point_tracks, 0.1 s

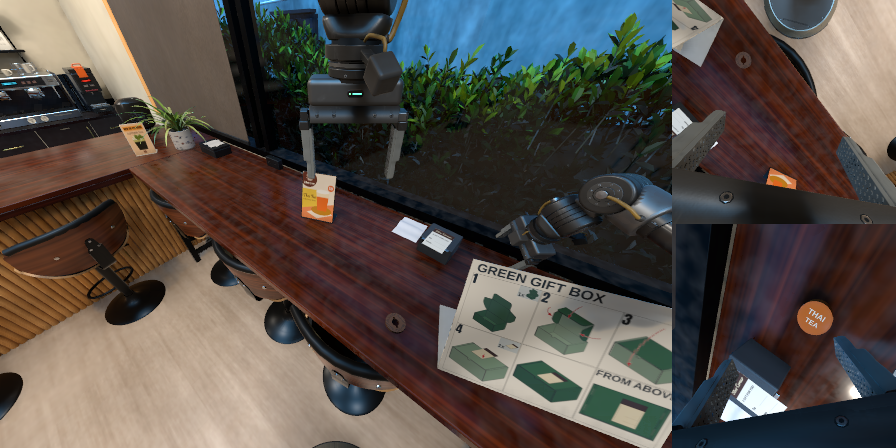R 515 81 674, 2 47 88, -1 88 -47, 95. L 23 -86 348, 0 77 64, -100 0 0, 110. Base. Head 0 40. Camera 655, 0 -77 -64
0: (537.3, 232.6, 0.568)
1: (499.8, 232.9, 0.701)
2: (513.4, 268.7, 0.647)
10: (353.8, 76.1, 0.271)
11: (307.7, 167.9, 0.348)
12: (391.4, 167.9, 0.348)
base: (0.000, 0.000, 0.000)
head: (0.000, 0.699)

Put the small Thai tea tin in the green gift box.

0: (510.3, 235.4, 0.608)
1: (485.3, 242.3, 0.737)
2: (505.6, 274.1, 0.663)
10: (353.4, 76.2, 0.270)
11: (307.4, 168.1, 0.348)
12: (391.2, 168.0, 0.348)
